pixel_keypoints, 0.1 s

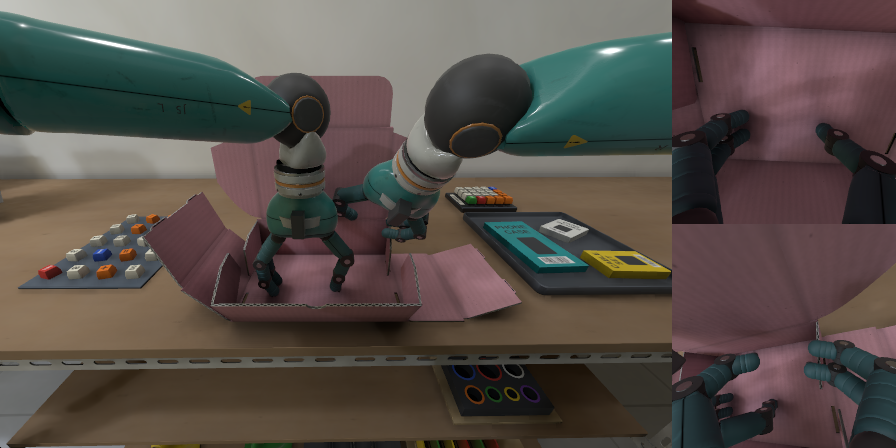R 54 0 407, -23 38 90, 94 31 10, 45, tips 0 -33 130, 12 31 131, -12 27 128. L -45 88 380, -1 88 47, 100 1 0, 73, tips 0 44 145, 12 -46 146, -12 -46 146. Base. Head 0 28. Camera 273, 0 -88 -47

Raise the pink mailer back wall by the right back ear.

R567455539512497528552518529t500500500i500500500m500512506 L464494527500599520437598521t500502501i500500501m500501501 B500500500
